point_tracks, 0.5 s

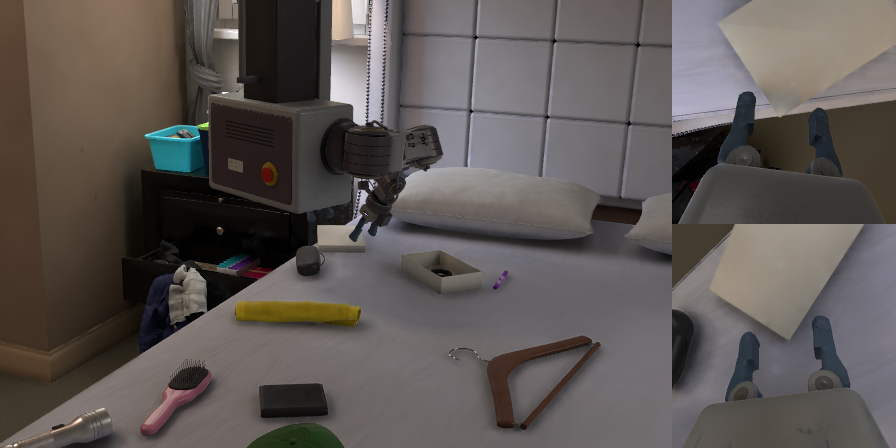R 73 25 2267, -37 75 55, 68 -18 71, 60. L -44 -26 2437, 33 94 -7, -68 18 -71, 60. Base. Camera 688, 2 -96 -27
0: (380.5, 197.4, 2.202)
1: (352.5, 235.2, 2.239)
2: (372.4, 229.5, 2.295)
10: (305.9, 174.2, 2.445)
11: (309.6, 216.3, 2.408)
12: (329.1, 211.4, 2.465)
base: (0.000, 0.000, 0.000)

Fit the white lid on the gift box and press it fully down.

0: (380.2, 208.0, 2.209)
1: (352.3, 245.5, 2.246)
2: (372.1, 239.5, 2.303)
10: (305.5, 184.0, 2.453)
11: (309.3, 226.1, 2.417)
12: (328.7, 220.9, 2.474)
